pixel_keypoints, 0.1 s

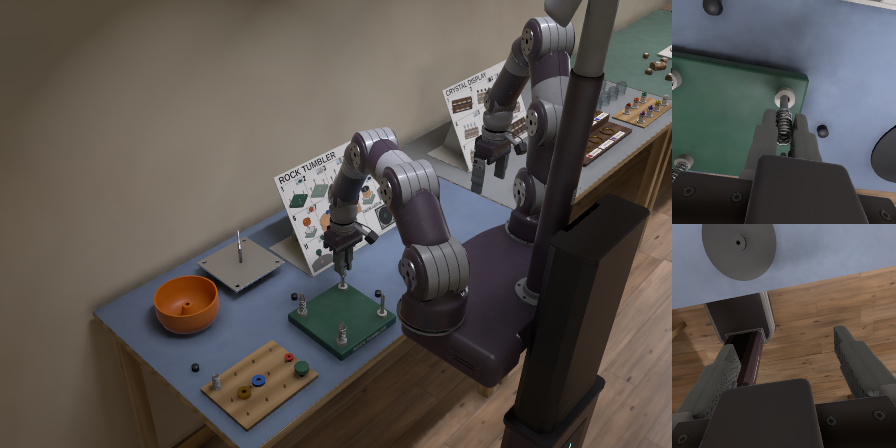R 395 -112 1759, 0 83 56, 70 -40 59, 94. L 18 112 1785, 0 82 57, 73 -39 56, 17. Base. Camera 1219, 0 -82 -57

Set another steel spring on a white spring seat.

R656372500 L506519509510571508502577510 B500500500
